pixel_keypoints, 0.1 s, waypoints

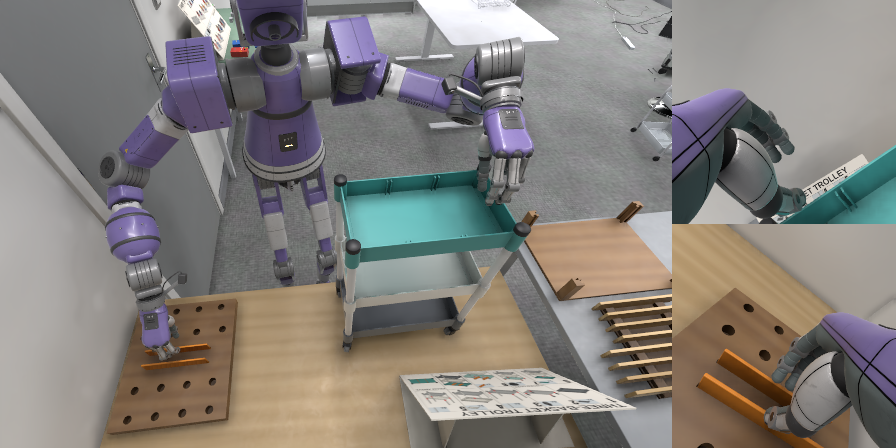R -447 327 908, 0 63 78, 15 77 -62, 25, tips 15 27 124, 24 66 126, 6 67 125, -10 40 66. L 270 -58 580, 1 85 52, -3 -52 85, 36, tips 15 -21 124, 23 -72 126, 6 -72 125, -10 -40 66. Base. Camera 989, 0 -63 -77

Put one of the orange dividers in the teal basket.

R318653519338663520334692514t500500500i500499499m500500500r500500500 L668347498645440495657459503t500500500i500500500m500499500r500500500 B501500500
